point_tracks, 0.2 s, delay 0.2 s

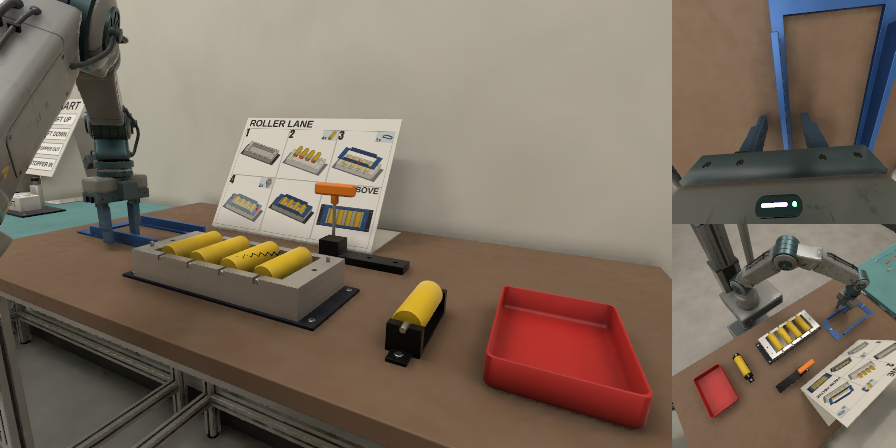R -444 21 806, -3 97 24, 46 -20 86, 48. Base. Camera 239, 2 -97 -24
0: (114.6, 175.3, 0.778)
1: (104.9, 236.9, 0.777)
2: (135.6, 229.7, 0.835)
base: (0.000, 0.000, 0.000)

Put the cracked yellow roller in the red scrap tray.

0: (113.0, 165.6, 0.772)
1: (103.4, 227.7, 0.771)
2: (134.4, 221.1, 0.830)
